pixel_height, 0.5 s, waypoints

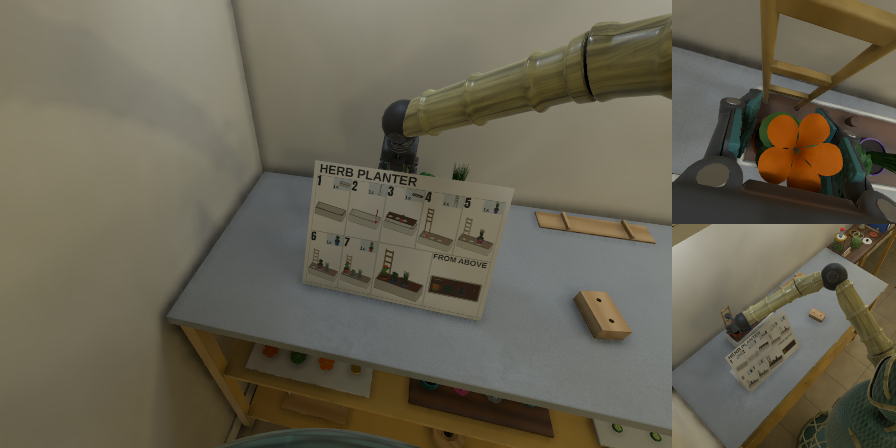R 169 507 754, 14 85 51, 97 0 -25, 58. Base. Head 13 43. Camera 666, 0 69 73, 100 0 0

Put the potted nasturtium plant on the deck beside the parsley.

R395180121500499500491 B500500500
